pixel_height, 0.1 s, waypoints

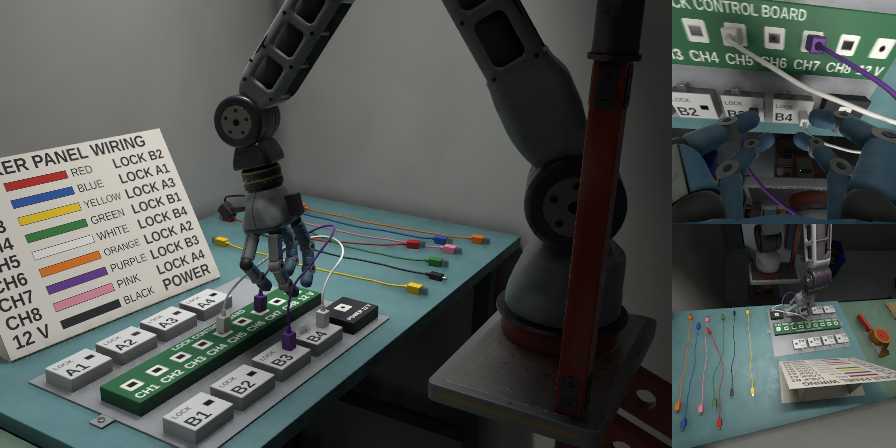R -66 442 1056, 23 97 -12, 44 0 90, 47, tips 18 -31 131, 18 32 130, -18 19 146, -18 -20 147. Base. Camera 533, 0 31 95, 100 -1 0

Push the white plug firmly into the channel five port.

R266265123498524496501t500500500i500500500m500500500r500499500 B500500499
